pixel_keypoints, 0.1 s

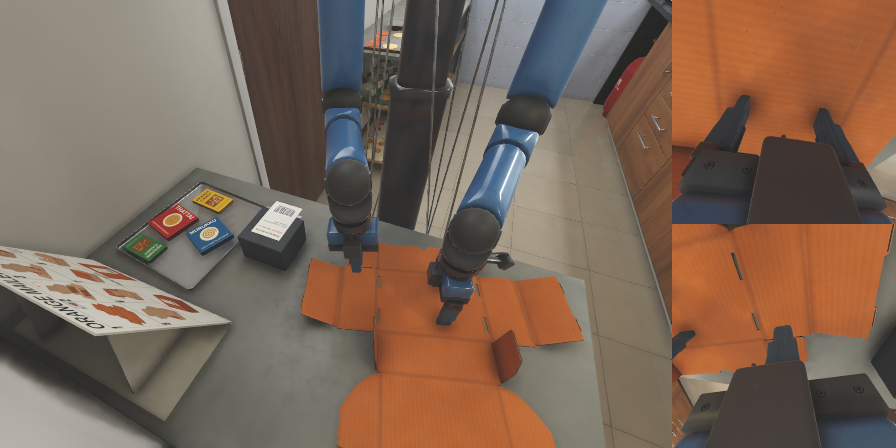R 44 86 658, 11 69 72, -99 0 15, 0. L 226 164 657, 2 68 73, 11 -73 68, 80. Base. Camera 610, -2 -68 -73

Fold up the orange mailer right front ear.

R507482566512538561504537559 L618567513600584514606649509 B500500500
